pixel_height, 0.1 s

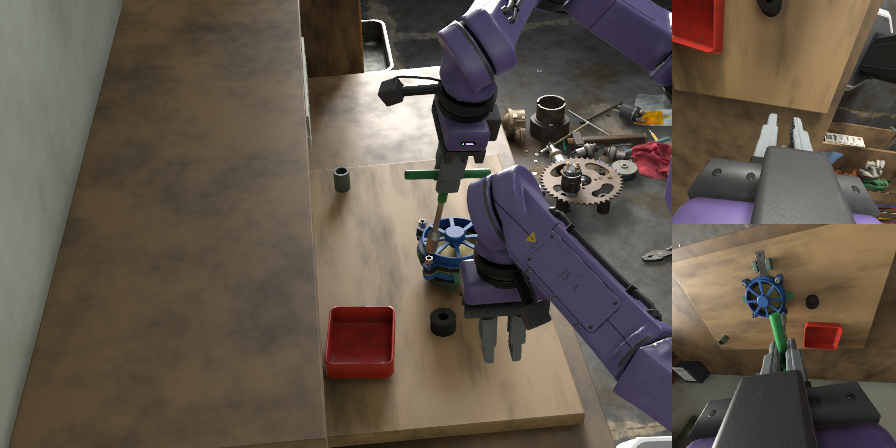R 88 739 1018, -15 97 18, 8 19 -98, 11. L 135 850 824, 0 100 0, 100 0 4, 21. Base. Camera 982, -5 62 78, 100 7 0

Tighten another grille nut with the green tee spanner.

R446179240500500500489 L500346131 B500500500
